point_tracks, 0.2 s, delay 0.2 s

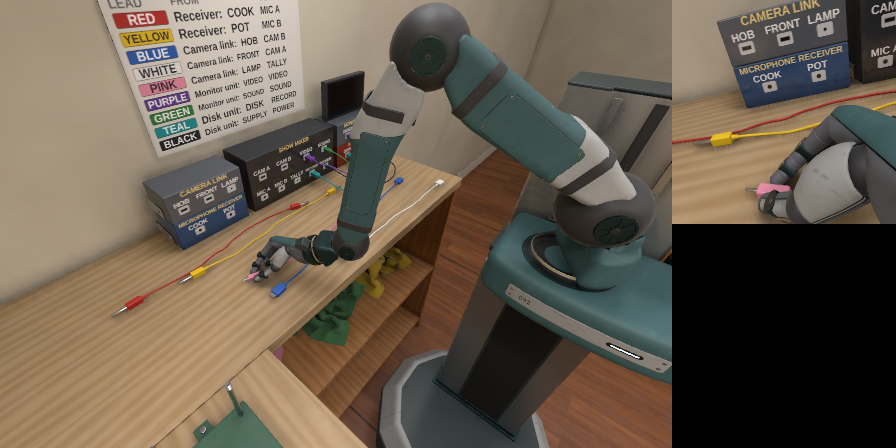R -179 111 711, -71 70 6, -47 -55 69, 1, tips 15 35 125, 16 58 126, 7 44 69. Base. Camera 540, 0 -79 -62
0: (293.2, 235.2, 0.703)
1: (257.3, 275.2, 0.704)
2: (254.5, 269.1, 0.718)
3: (0.015, 0.035, 0.125)
4: (0.016, 0.058, 0.126)
5: (0.007, 0.044, 0.069)
base: (0.000, 0.000, 0.000)

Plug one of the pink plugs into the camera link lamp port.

0: (277.0, 235.5, 0.659)
1: (239.9, 280.0, 0.655)
2: (236.7, 273.9, 0.669)
3: (0.017, 0.041, 0.123)
4: (0.017, 0.051, 0.124)
5: (0.007, 0.044, 0.066)
